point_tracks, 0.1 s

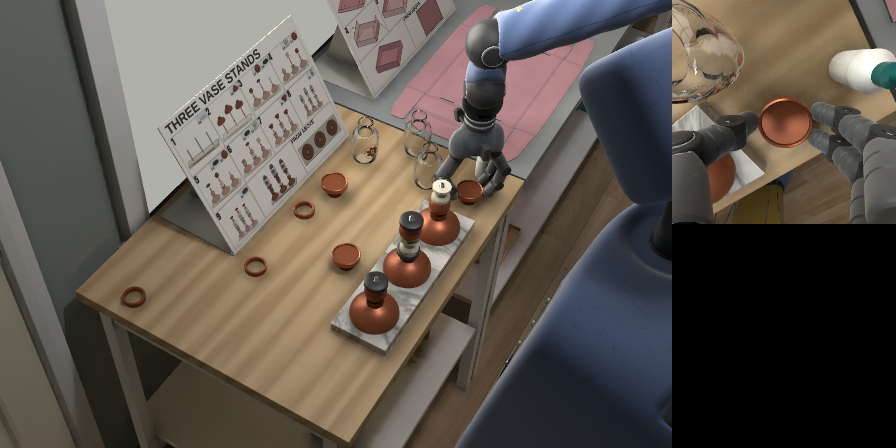R 275 -74 1904, 0 67 74, 95 -24 22, 52, tips 0 -38 177, 15 36 178, -15 37 178. Base. Camera 1399, 1 -67 -74
0: (474.9, 144.3, 1.815)
1: (452.4, 191.1, 1.896)
2: (484.2, 183.0, 1.912)
3: (0.000, -0.038, 0.177)
4: (0.015, 0.036, 0.178)
5: (-0.015, 0.037, 0.178)
base: (0.000, 0.000, 0.000)

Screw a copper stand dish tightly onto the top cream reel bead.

0: (474.8, 144.3, 1.815)
1: (453.1, 190.9, 1.896)
2: (483.5, 183.2, 1.911)
3: (0.000, -0.038, 0.178)
4: (0.015, 0.037, 0.178)
5: (-0.015, 0.033, 0.178)
